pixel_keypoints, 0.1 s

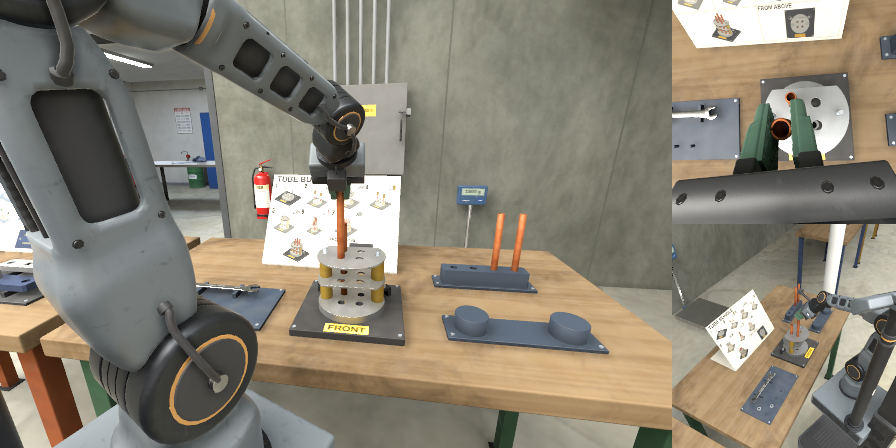R 8 -71 610, 6 48 87, 100 0 -7, 15. Base. Camera 392, -1 -96 -28

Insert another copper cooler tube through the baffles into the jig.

R499403511498462508508462510 B500500500
